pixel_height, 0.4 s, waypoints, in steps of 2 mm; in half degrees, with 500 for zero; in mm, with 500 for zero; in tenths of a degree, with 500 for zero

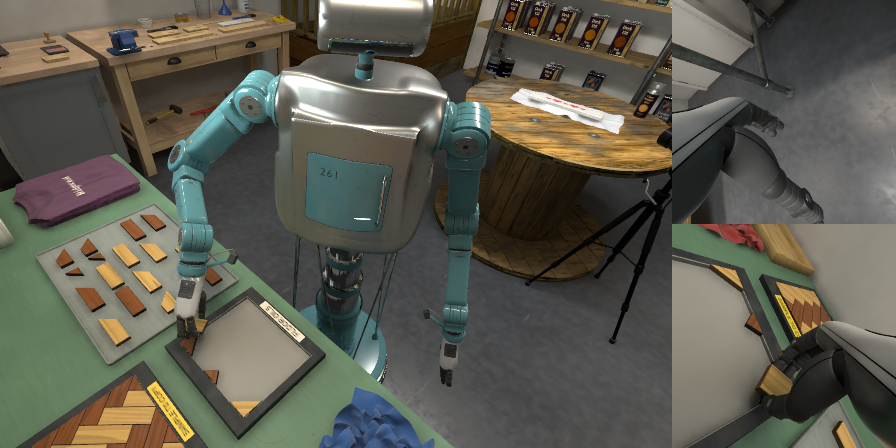R -288 811 520, 0 100 0, -16 0 -99, 32, tips 15 22 124, 24 69 126, 6 69 125. L 434 1105 602, 31 91 28, 20 -35 92, 96, tips 15 12 123, 21 -106 124, 4 -106 125. Base. Camera 1680, 4 66 75, 100 -7 0

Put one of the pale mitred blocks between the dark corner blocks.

R209353428500478499485t500506499i500496499m500498500 L446362288 B500500500
